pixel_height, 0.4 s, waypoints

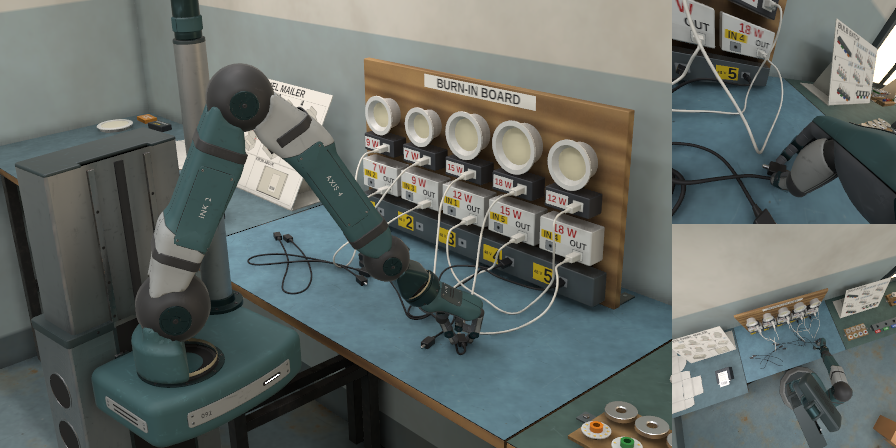R 181 786 1380, 8 93 35, 98 -1 -21, 3, tips 11 34 124, 16 59 126, 7 45 63. Base. Camera 802, -2 38 93, 100 5 0

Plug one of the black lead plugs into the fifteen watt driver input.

R464337012537531486497t505508498i502489497m500500501 B500500500
